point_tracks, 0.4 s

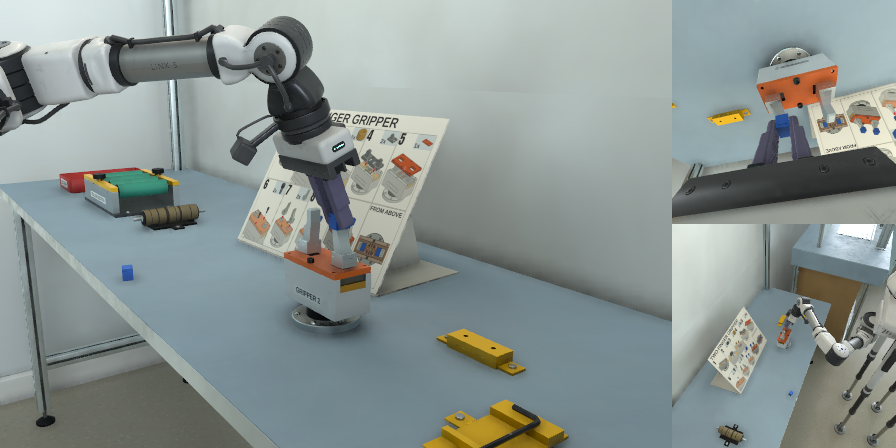R 3 -11 826, 30 85 44, -58 -20 79, 16. Base. Camera 1141, 0 -97 -24
0: (307.3, 131.1, 0.773)
1: (345.4, 217.5, 0.812)
2: (329.1, 212.2, 0.840)
base: (0.000, 0.000, 0.000)

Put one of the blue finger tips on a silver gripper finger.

0: (307.5, 131.8, 0.774)
1: (348.9, 219.3, 0.806)
2: (325.9, 211.9, 0.846)
